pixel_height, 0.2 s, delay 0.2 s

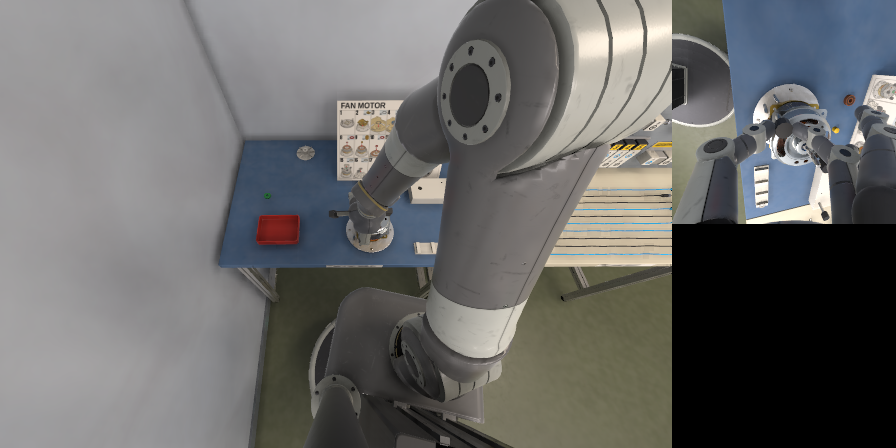R 82 732 387, -1 97 23, -1 -23 97, 20, tips 0 -23 175, 30 100 174, 0 20 178, -30 100 174. Base. Camera 873, 0 88 47, 100 0 0

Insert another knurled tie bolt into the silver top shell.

R361223141497564500485t500504499i500501499m500493497r500501500 B500500500
